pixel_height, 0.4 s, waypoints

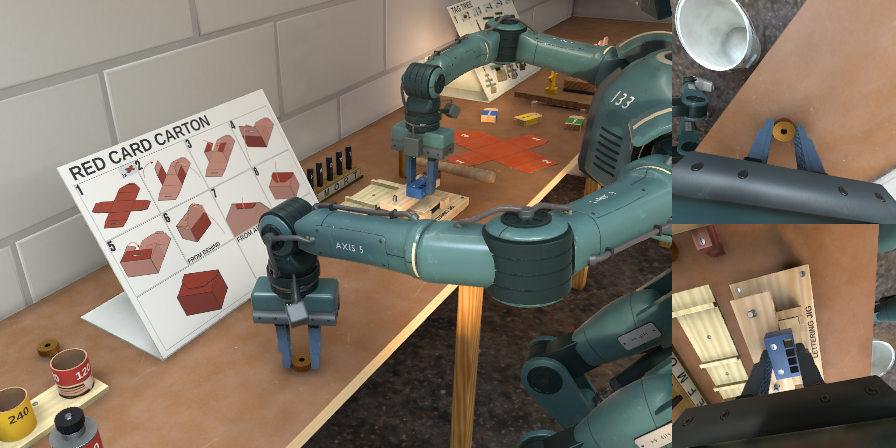R 145 542 1179, 0 100 0, 81 0 -58, 33. L -72 595 732, 1 100 0, -99 1 12, 29. Base. Camera 613, -2 47 88, 100 4 0

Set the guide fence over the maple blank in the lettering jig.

R420188064500500500495 L300357018500500500496 B500500500
